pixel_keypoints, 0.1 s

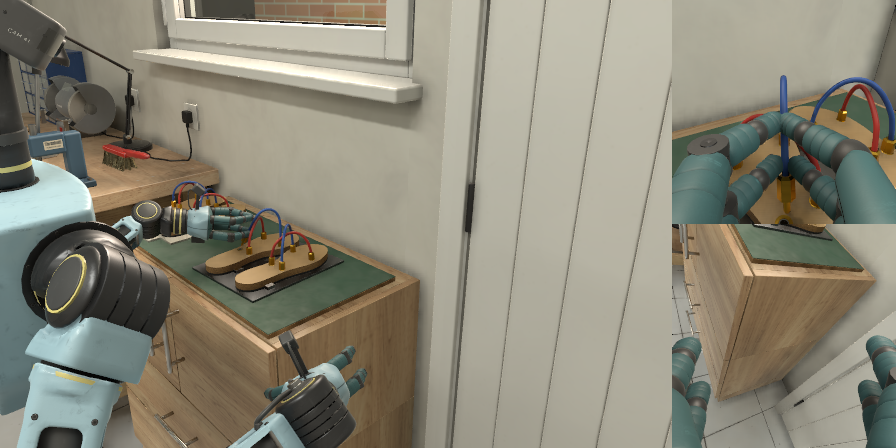R -29 234 840, -3 12 99, 89 -45 8, 112, tips 19 -66 131, 19 66 131, -19 66 131, -19 -66 131. L -211 2 1347, 97 5 23, 20 36 -91, 0, tips 18 3 132, 19 -7 133, -19 -7 133, -19 10 132. Base. Camera 599, -1 -93 -37

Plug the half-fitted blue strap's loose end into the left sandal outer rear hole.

R479759500r500500500 L357504505410510503408504507t501466472i500548453m500548452r500452456 B500500500
